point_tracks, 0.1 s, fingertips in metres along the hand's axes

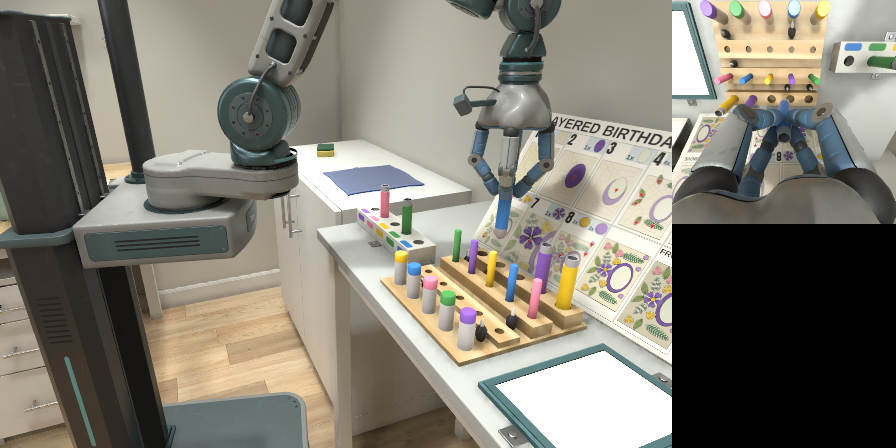R 274 -61 711, 3 93 38, 42 -36 84, 14, tips 0 -16 158, 16 0 157, 0 17 158, -17 0 157. Base. Camera 406, -3 -92 -38
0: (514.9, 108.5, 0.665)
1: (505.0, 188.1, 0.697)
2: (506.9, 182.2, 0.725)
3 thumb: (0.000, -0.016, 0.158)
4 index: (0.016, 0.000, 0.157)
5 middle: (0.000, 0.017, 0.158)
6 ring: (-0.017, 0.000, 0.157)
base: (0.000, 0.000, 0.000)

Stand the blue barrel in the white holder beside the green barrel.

0: (483.4, 100.9, 0.694)
1: (475.3, 176.6, 0.731)
2: (477.2, 173.3, 0.748)
3 thumb: (0.000, -0.002, 0.151)
4 index: (-0.001, 0.000, 0.148)
5 middle: (0.000, -0.004, 0.146)
6 ring: (0.001, 0.000, 0.147)
